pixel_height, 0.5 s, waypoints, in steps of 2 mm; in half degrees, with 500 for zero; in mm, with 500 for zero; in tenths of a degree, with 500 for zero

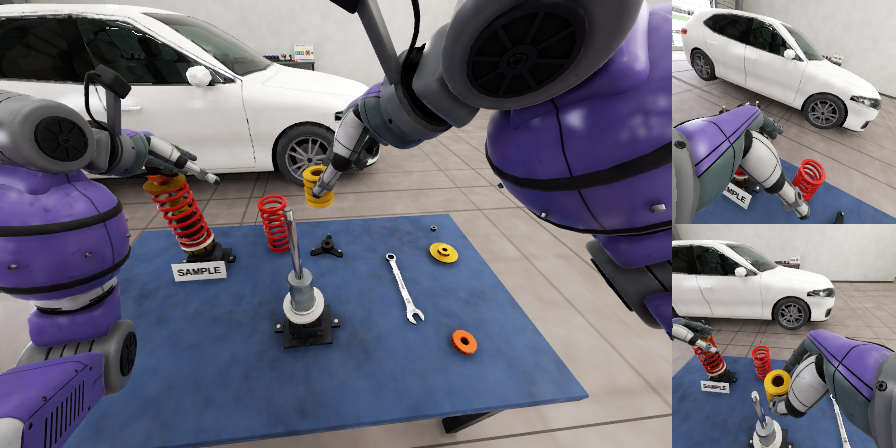R -16 144 265, -55 84 5, 8 0 100, 22, tips 15 20 124, 15 68 125, 7 45 63, -10 44 56. L -260 196 396, 50 70 50, 71 0 -71, 96, tips 15 12 123, 21 -106 124, 4 -106 125, -13 -107 122. Base. Camera 1266, 0 65 76, 100 0 0

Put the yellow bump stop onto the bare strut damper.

R291176560499500501485t501515497i502487496m500500500r500500500 L199168535t500500500r500500500 B500500500
